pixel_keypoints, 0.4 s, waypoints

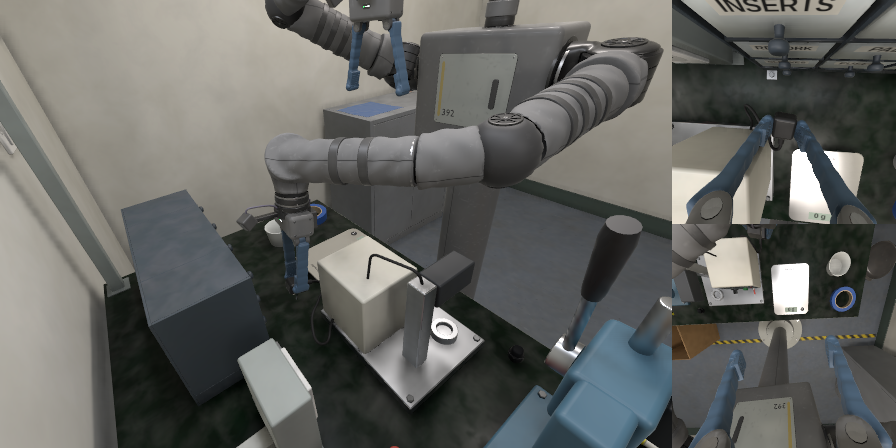R 84 -289 645, 8 84 54, -68 -36 65, 124. L -84 116 645, -1 91 41, -47 -36 81, 34. Camera 553, -7 -84 -54

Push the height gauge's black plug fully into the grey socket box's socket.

R538193499 L465518202444609206457634207
